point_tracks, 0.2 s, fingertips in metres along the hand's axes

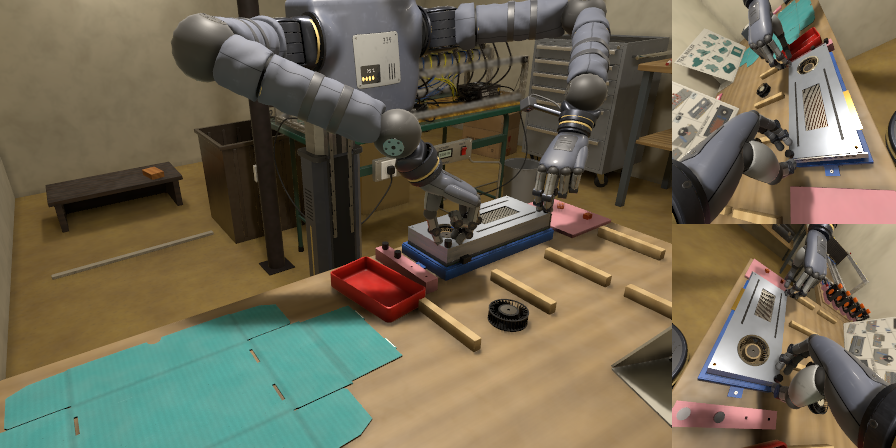R 195 21 850, 4 90 43, 97 -14 21, 20, tips 15 29 124, 24 64 125, 6 64 125, -10 40 66, -22 39 60. L 416 -42 962, 5 90 43, 61 -37 71, 20, tips 15 -29 124, 24 -65 125, 6 -64 125, -10 -40 66, -21 -39 60. Base. Camera 468, -4 -90 -43
0: (452.0, 169.4, 0.798)
1: (436.8, 236.6, 0.846)
2: (458.0, 233.3, 0.854)
3 thumb: (0.015, 0.029, 0.124)
4 index: (0.024, 0.064, 0.125)
5 middle: (0.006, 0.064, 0.125)
6 ring: (-0.010, 0.040, 0.066)
7 little: (-0.022, 0.039, 0.060)
10: (555.3, 142.4, 0.910)
11: (549.5, 198.4, 0.976)
12: (543.3, 205.3, 0.947)
13 thumb: (0.015, -0.029, 0.124)
14 index: (0.024, -0.065, 0.125)
15 middle: (0.006, -0.064, 0.125)
16 ring: (-0.010, -0.040, 0.066)
17 little: (-0.021, -0.039, 0.060)
base: (0.000, 0.000, 0.000)

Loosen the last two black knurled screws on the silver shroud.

0: (451.6, 169.4, 0.799)
1: (435.6, 235.4, 0.850)
2: (458.6, 234.3, 0.851)
4 index: (0.024, 0.063, 0.125)
7 little: (-0.021, 0.039, 0.059)
10: (555.0, 142.6, 0.910)
11: (551.5, 199.1, 0.972)
12: (540.8, 205.0, 0.950)
